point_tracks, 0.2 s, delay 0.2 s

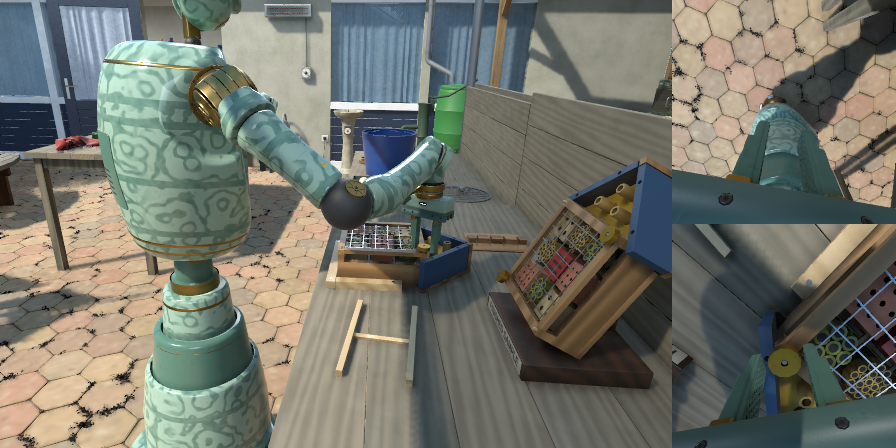R 208 49 1057, -1 94 33, -77 -22 59, 38. L -239 -194 1565, -1 94 33, 88 16 -44, 29. Base. Camera 514, 1 -94 -34
0: (427.5, 194.8, 1.017)
1: (434.7, 247.0, 1.039)
2: (412.7, 240.9, 1.074)
10: (265.0, 132.7, 1.525)
11: (272.3, 168.2, 1.554)
12: (260.8, 166.7, 1.576)
base: (0.000, 0.000, 0.000)

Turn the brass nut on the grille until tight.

0: (427.3, 195.0, 1.018)
1: (435.9, 245.2, 1.052)
2: (410.9, 242.9, 1.064)
10: (265.0, 132.7, 1.525)
11: (272.3, 168.2, 1.554)
12: (260.8, 166.7, 1.575)
